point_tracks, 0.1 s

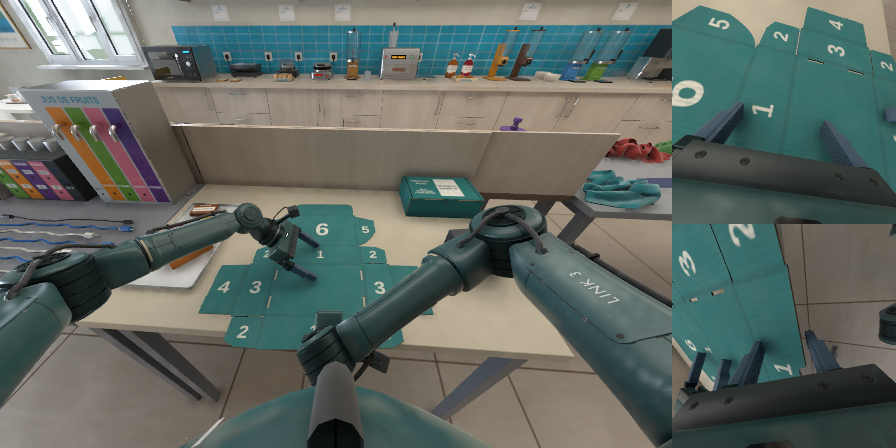R -12 243 495, 0 33 94, 0 94 -33, 58. L -62 97 639, 73 53 44, 0 64 -77, 107. Base. Head 0 40. Camera 502, 0 -77 -64
0: (327.4, 345.7, 0.382)
1: (329.5, 316.7, 0.508)
2: (329.1, 356.8, 0.482)
10: (276.1, 236.3, 0.586)
11: (310.6, 277.0, 0.591)
12: (314.0, 241.8, 0.688)
base: (0.000, 0.000, 0.000)
head: (-0.001, 0.699)

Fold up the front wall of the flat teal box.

0: (327.3, 337.9, 0.376)
1: (329.4, 310.7, 0.502)
2: (329.0, 351.1, 0.476)
10: (276.9, 241.3, 0.595)
11: (310.2, 281.8, 0.601)
12: (313.7, 246.5, 0.698)
head: (-0.001, 0.701)
